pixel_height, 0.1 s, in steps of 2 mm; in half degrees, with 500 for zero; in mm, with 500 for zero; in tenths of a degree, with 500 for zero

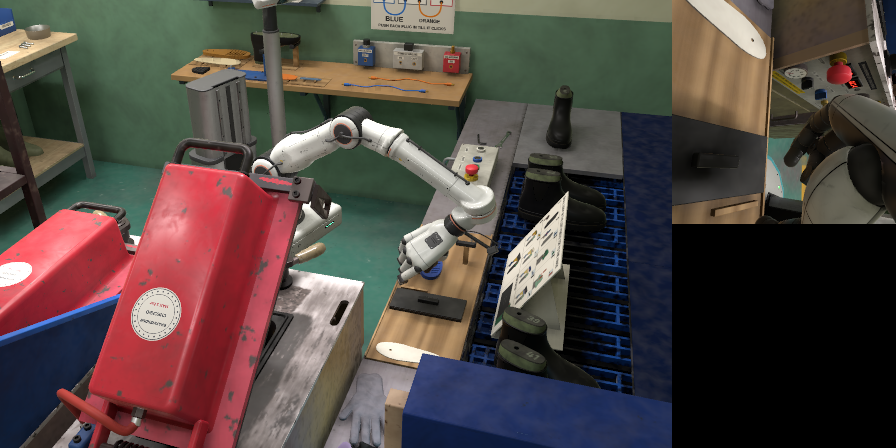R 192 1136 1573, -22 86 47, -83 9 -56, 41, tips 22 22 175, 22 106 166, 9 62 105, -15 57 93, -31 56 84. Base. Camera 1947, -2 52 85, 100 3 0

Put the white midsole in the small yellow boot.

R409284405506484503496t500505491i500501500m500500501r500500501l500500501 B500500500
